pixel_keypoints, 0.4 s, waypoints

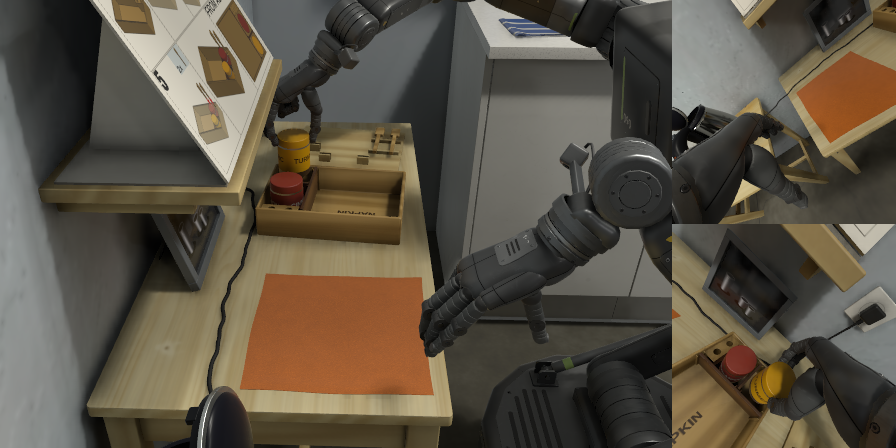R -78 -159 1211, -2 85 53, -99 5 -12, 51, tips 15 13 124, 24 79 126, 6 78 125, -10 43 56, -22 42 51. L 161 117 720, 0 85 53, 100 2 -3, 96, tips 15 12 123, 21 -106 124, 4 -106 125, -13 -107 122, -28 -104 102. Base. Camera 641, 0 -85 -53

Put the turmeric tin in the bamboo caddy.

R454308520471399518441402520t500515498i499491499m500493499r500500500l501499501 L661523500701663500594659500 B500500500
